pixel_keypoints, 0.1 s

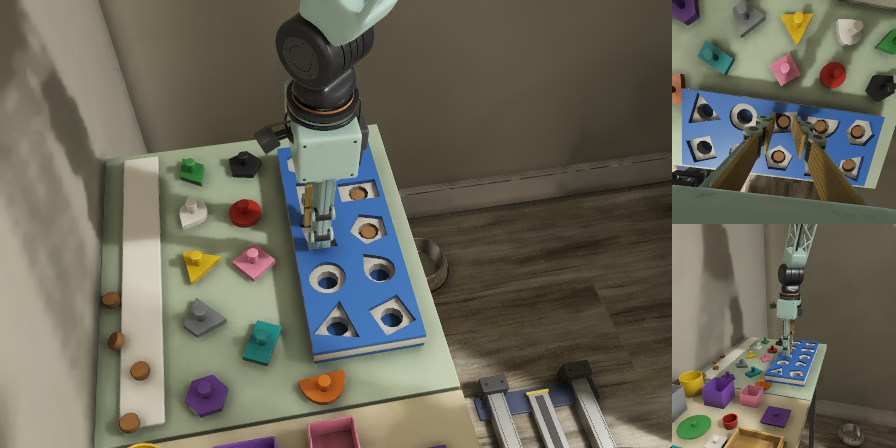R -29 2 1020, -5 62 78, -18 -77 61, 34. Camera 1644, 0 -62 -79

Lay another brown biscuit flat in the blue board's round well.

R476417491477518491471477492
